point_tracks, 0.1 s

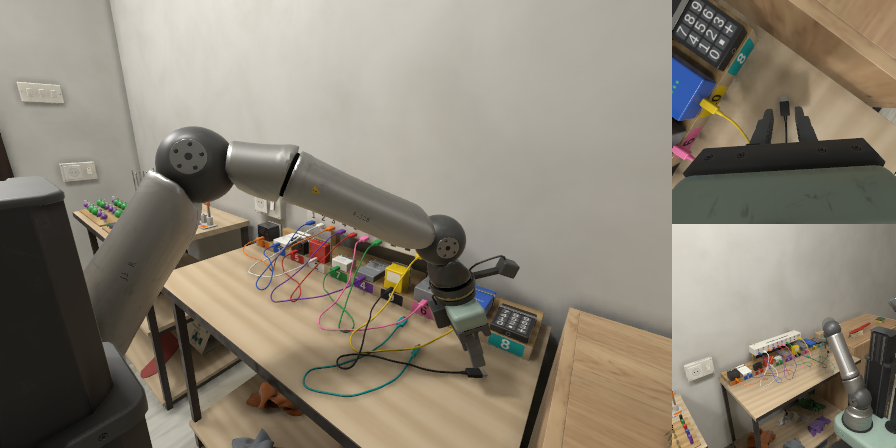R 238 222 529, 36 89 29, -1 31 -95, 30. Base. Camera 423, 2 -95 -31
0: (454.4, 293.7, 0.495)
1: (465.6, 340.5, 0.553)
2: (477.7, 360.9, 0.505)
base: (0.000, 0.000, 0.000)

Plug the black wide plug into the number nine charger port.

0: (455.0, 299.6, 0.497)
1: (466.2, 345.4, 0.556)
2: (478.2, 366.2, 0.508)
